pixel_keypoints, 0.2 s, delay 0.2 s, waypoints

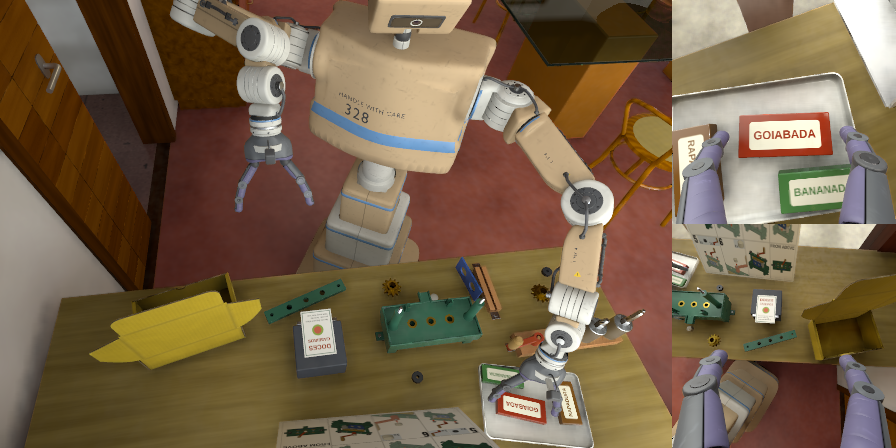R -129 -45 854, 3 88 47, -99 10 -13, 126, tips 0 -74 146, 0 74 147. L 444 425 966, -14 86 49, -98 -20 7, 126, tips 0 74 146, 0 -73 147. Base. Camera 1047, 5 -56 -82

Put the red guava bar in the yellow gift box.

R432383500 L704715505654757504716778504i500500500 B500500500
